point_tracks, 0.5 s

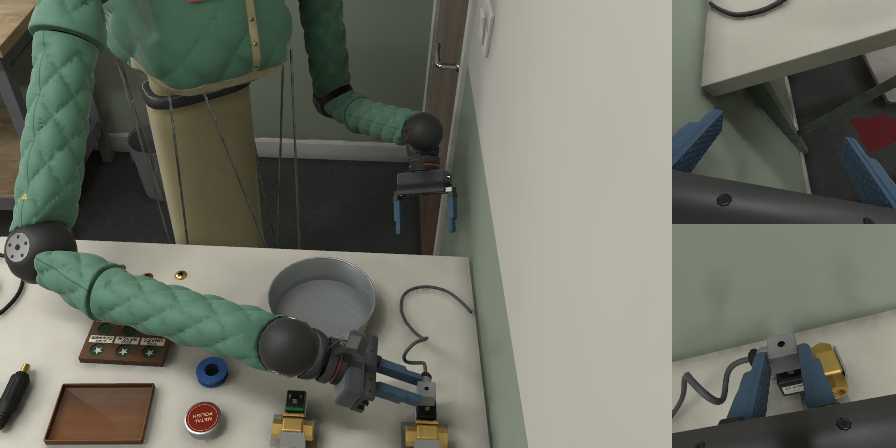R 119 255 1032, 91 35 22, -9 68 -72, 27. L 192 9 1435, 1 100 -7, -85 5 53, 110. Camera 989, 0 -73 -69
0: (341.4, 364.0, 1.006)
1: (411.9, 374.7, 1.049)
2: (411.7, 400.8, 1.015)
10: (423.0, 171.7, 1.443)
11: (397.1, 228.3, 1.469)
12: (452.6, 225.6, 1.401)

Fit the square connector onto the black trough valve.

0: (341.7, 365.1, 1.007)
1: (412.0, 383.0, 1.040)
2: (412.0, 394.1, 1.026)
10: (423.1, 171.8, 1.443)
11: (397.2, 228.4, 1.469)
12: (452.8, 225.7, 1.401)
